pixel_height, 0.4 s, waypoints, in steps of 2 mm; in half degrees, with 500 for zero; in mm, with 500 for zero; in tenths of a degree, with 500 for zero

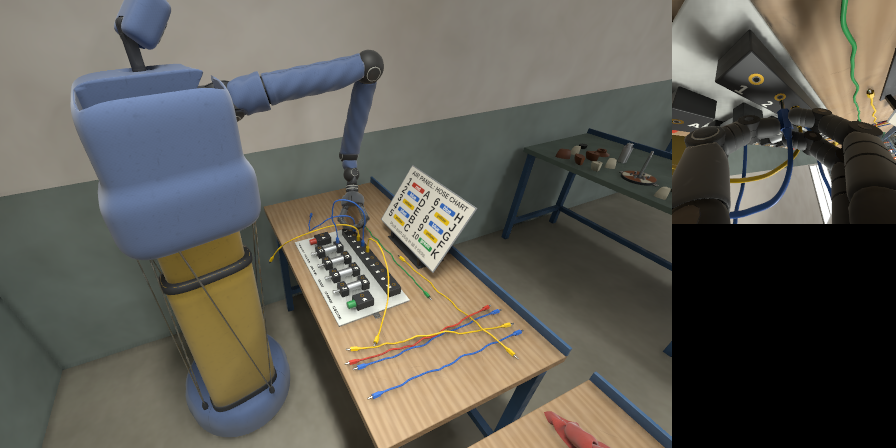R 61 912 1277, 2 75 -66, 95 -22 -22, 4, tips 0 -15 159, 15 14 161, -15 9 159. Base. Camera 1847, -1 57 82, 100 2 0

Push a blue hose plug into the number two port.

R353228467500500500497t500502499i500496498m500500500 B500500500
